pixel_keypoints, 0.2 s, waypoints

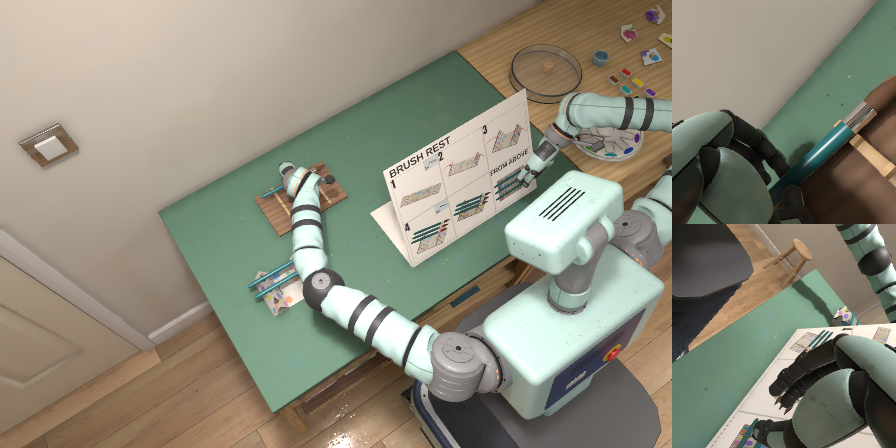R 477 -111 1312, 3 45 89, -80 54 -24, 22, tips 13 22 104, 18 57 105, 4 56 105. L -126 -116 1484, -4 34 94, 54 80 -27, 3, tips 15 -26 90, 16 -45 91, 6 -37 60. Base. Camera 1285, -4 -45 -89

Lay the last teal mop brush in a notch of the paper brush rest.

R708389500699424501685439499t500500500i500500500m500500500 L451399483454433485452427483t500495498i501507497m500500497 B500500500
